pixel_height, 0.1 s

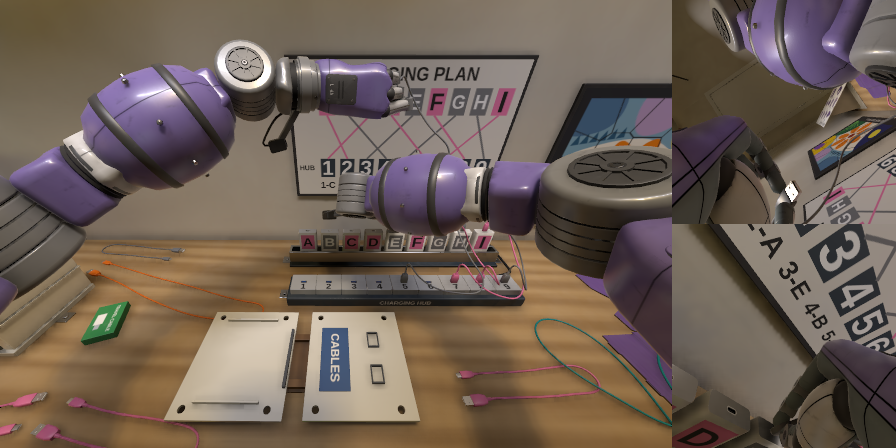R 146 329 502, 46 88 13, 31 -30 90, 0, tips 7 45 121, 17 56 126, 7 45 63, -10 43 56. L 90 41 441, 61 5 79, -79 0 61, 4, tips 17 -33 107, 18 -59 108, 6 -45 63, -10 -43 57. Base. Head 0 33. Camera 442, 0 54 84, 100 0 0

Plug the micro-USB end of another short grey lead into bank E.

R394231099500506499500t512524489i505469484m500500500r500500500 L390099400500500500496t500495497i501505498m500500500r500500500 B500500500
